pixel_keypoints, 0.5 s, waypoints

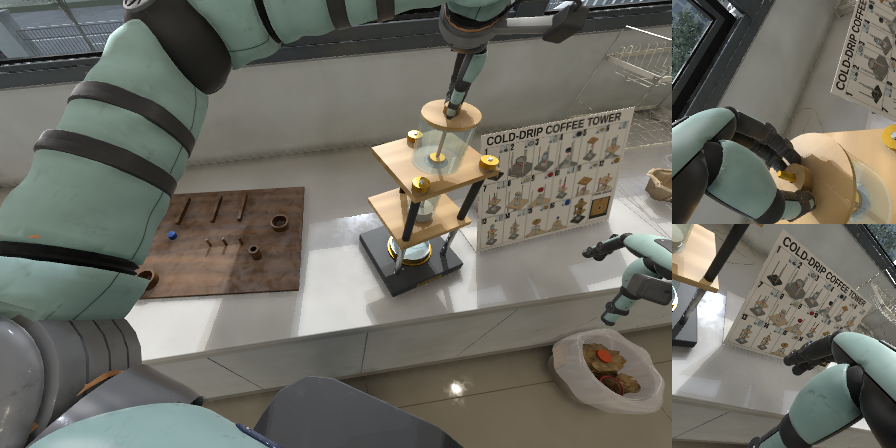R 354 78 344, 4 64 77, 38 -72 58, 81, tips 13 -10 103, 18 89 104, 3 90 105. L 177 -181 389, 2 63 78, -37 73 -58, 22, tips 13 -19 105, 20 -54 105, 6 -54 106. Base. Head 22 45. Camera 1383, -4 -64 -77

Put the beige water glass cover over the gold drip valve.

R852502501771638500755542500t500500500 L650167501613335488617308513t500505500i499487500m500490500 B500500500
